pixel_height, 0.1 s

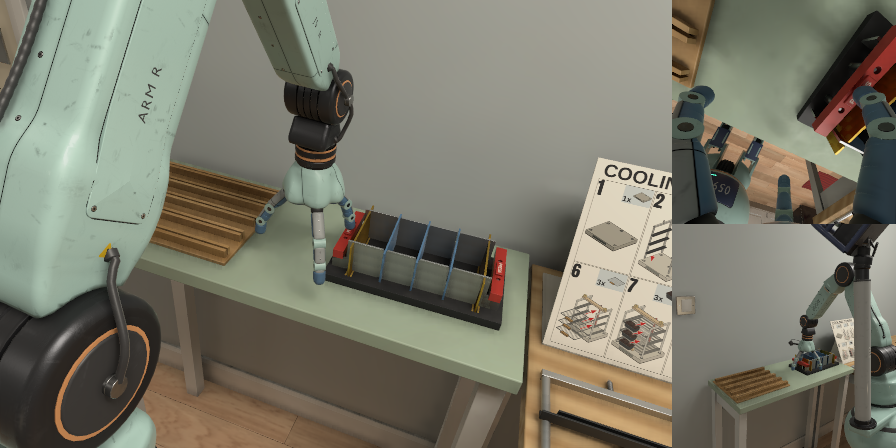R -2 482 641, 0 100 0, 95 0 -32, 142, tips 0 -88 143, 76 44 143, -76 44 143. Base. Camera 528, 5 57 82, 100 -8 0

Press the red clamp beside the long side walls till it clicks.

R309245038500500500500t500500500i500500500m500500500
